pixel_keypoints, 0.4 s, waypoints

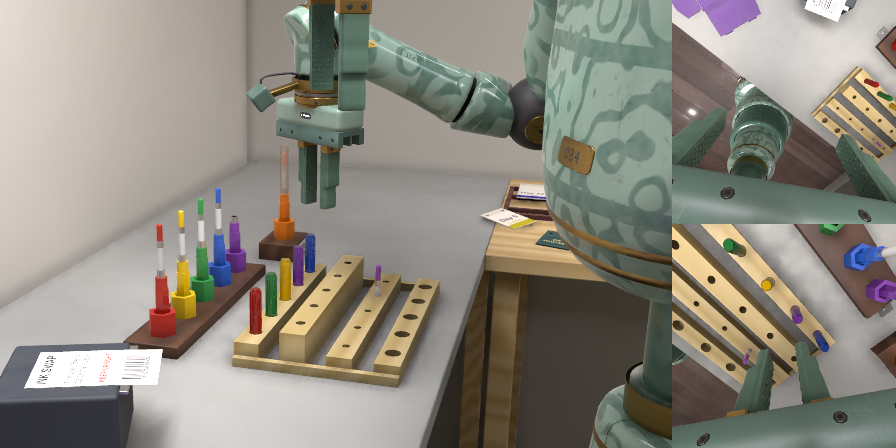R -23 -35 1174, -2 96 28, -71 -21 67, 24. L 0 -116 766, -2 96 27, -21 -27 94, 110. Base. Camera 1238, 2 -96 -28

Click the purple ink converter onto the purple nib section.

R539393498549536498524525498 L502104500484278500516308500 B500500500
